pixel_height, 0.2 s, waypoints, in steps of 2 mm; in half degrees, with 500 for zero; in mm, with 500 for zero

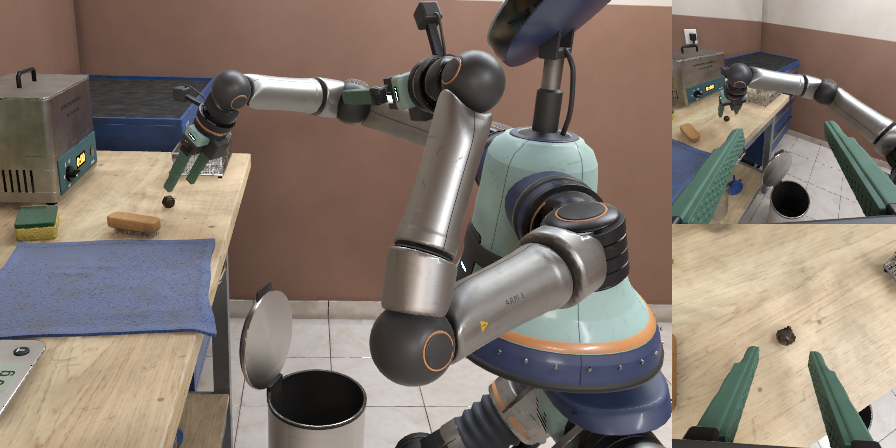R -283 402 1278, -48 82 30, 53 0 85, 49. L 64 162 966, -38 19 90, 88 -21 42, 80. Camera 1364, 1 35 94, 100 -3 0

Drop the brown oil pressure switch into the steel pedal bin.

R175187473 L378087601
